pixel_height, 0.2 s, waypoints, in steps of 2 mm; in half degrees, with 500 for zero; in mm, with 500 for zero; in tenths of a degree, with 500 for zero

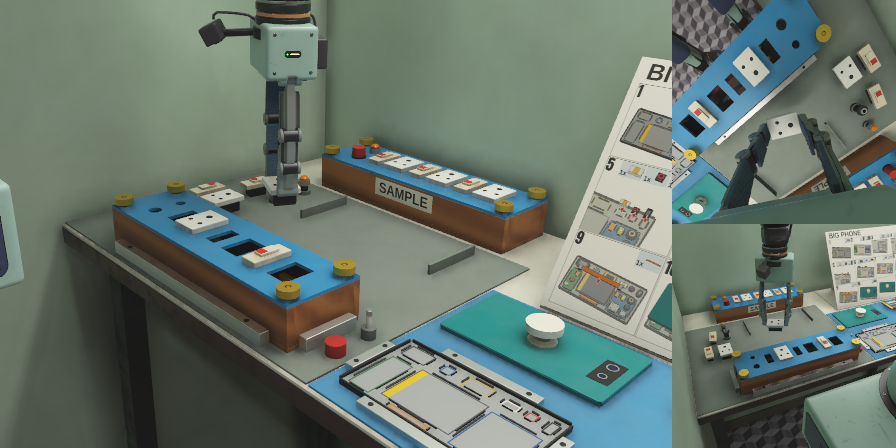R -62 291 872, -2 100 0, -31 -1 95, 51. Base. Camera 1200, 1 38 92, 100 -2 0

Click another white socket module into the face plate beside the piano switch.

R266171461498551502493 B500500500
